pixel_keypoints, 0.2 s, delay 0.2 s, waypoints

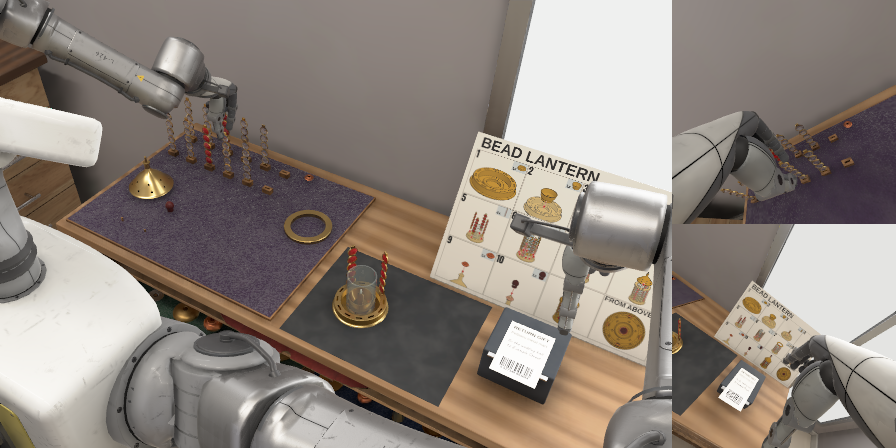R 308 87 838, -2 75 66, 50 -57 65, 104, tips 9 -10 133, 25 112 135, 6 113 135, -11 113 131. L -238 -205 1382, -2 75 66, -35 62 -71, 10, tips 16 -32 134, 17 -69 135, 7 -47 81, -11 -44 71. Base. Camera 939, 2 -75 -67

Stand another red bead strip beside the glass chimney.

R760495500721645500746555500t500500500i500500500m500500500r500500500 L360270548362347545372336546t500500500i500500500m500500500r500500500 B500500500
